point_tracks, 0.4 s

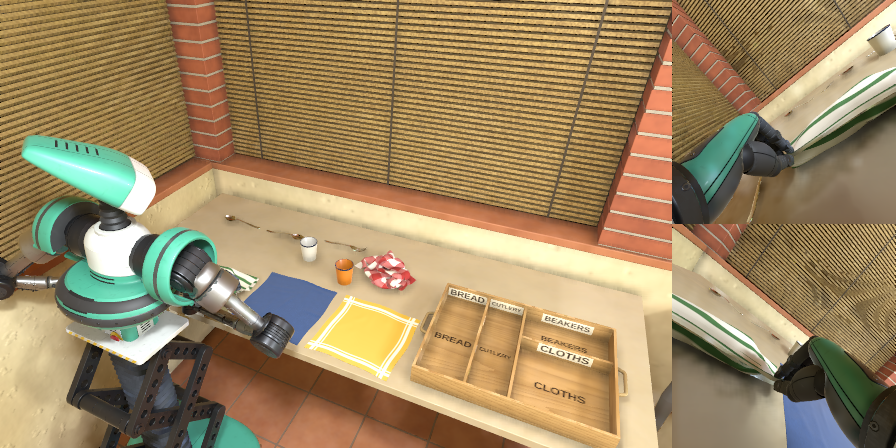R -375 221 1635, 27 40 88, 34 -89 30, 0, tips 14 37 126, 21 50 126, 3 48 125, -13 47 122, -28 49 109. L -624 164 1736, 26 40 88, -34 89 -31, 0, tips 15 -39 125, 22 -52 126, 4 -49 125, -13 -47 122, -28 -49 109. Base. Camera 1915, -1 -84 -54
0: (211.9, 275.3, 1.530)
1: (227.8, 288.1, 1.632)
2: (230.2, 282.8, 1.638)
3: (0.014, 0.037, 0.126)
4: (0.021, 0.050, 0.126)
5: (0.003, 0.048, 0.125)
6: (-0.013, 0.047, 0.122)
7: (-0.028, 0.049, 0.109)
10: (149.3, 255.8, 1.631)
11: (167.6, 269.1, 1.733)
12: (170.1, 264.2, 1.740)
13: (0.015, -0.039, 0.125)
14: (0.022, -0.052, 0.126)
15: (0.004, -0.049, 0.125)
16: (-0.013, -0.047, 0.122)
17: (-0.028, -0.049, 0.109)
base: (0.000, 0.000, 0.000)

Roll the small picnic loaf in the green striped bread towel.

0: (209.0, 282.2, 1.523)
1: (224.9, 295.0, 1.625)
2: (227.3, 289.7, 1.631)
3: (0.016, 0.050, 0.122)
4: (0.020, 0.044, 0.124)
5: (0.004, 0.046, 0.124)
10: (146.4, 261.4, 1.626)
11: (164.8, 274.7, 1.727)
12: (167.3, 269.8, 1.734)
13: (0.016, -0.050, 0.122)
14: (0.021, -0.045, 0.124)
15: (0.004, -0.047, 0.124)
16: (-0.013, -0.048, 0.121)
